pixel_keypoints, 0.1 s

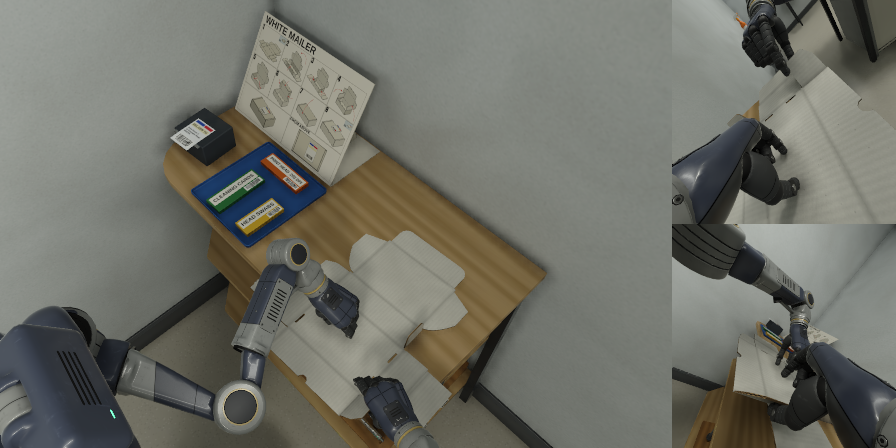R 56 343 1140, -30 6 95, -40 -91 -7, 26, tips 15 18 124, 15 74 125, 6 44 74, -10 40 66, -22 39 59. L 6 229 1263, 10 50 86, -80 -48 37, 24, tips 15 -20 125, 15 -73 126, 6 -44 74, -10 -40 67, -21 -39 60. Base. Camera 2019, 0 -60 -80

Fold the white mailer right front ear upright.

R539747501525754498517727504t500502500i500499500m500500500r500500500l500500500 L498627513492646513512667511t502504501i499483500m500500500r500500500l500500500 B500500500
